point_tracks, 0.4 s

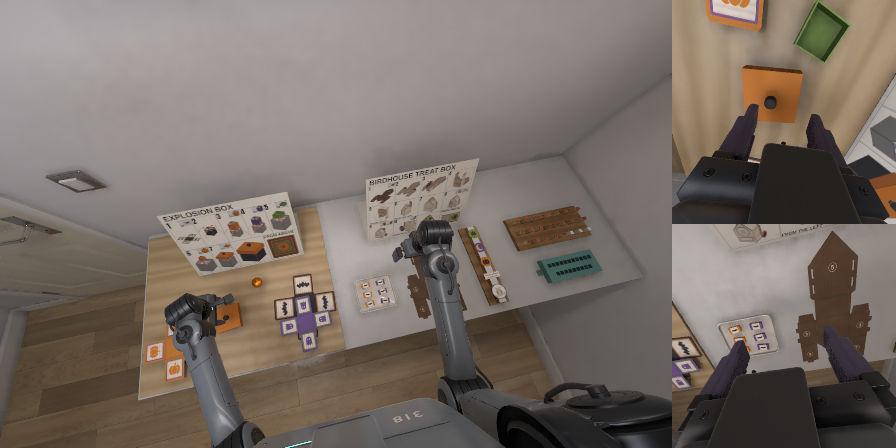R 247 101 805, 0 36 93, 98 -19 7, 94. L -404 305 841, 0 36 93, -21 -91 35, 62. Base. Camera 989, 0 -36 -93
0: (421.4, 243.0, 0.693)
1: (392.9, 256.7, 0.801)
2: (425.7, 250.0, 0.809)
10: (200.5, 310.0, 0.729)
11: (218.1, 298.7, 0.856)
12: (219.1, 323.2, 0.827)
base: (0.000, 0.000, 0.000)

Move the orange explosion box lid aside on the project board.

0: (421.3, 242.9, 0.693)
1: (392.8, 256.7, 0.801)
2: (425.7, 249.9, 0.809)
10: (201.7, 316.0, 0.725)
11: (217.9, 304.4, 0.851)
12: (221.0, 328.6, 0.823)
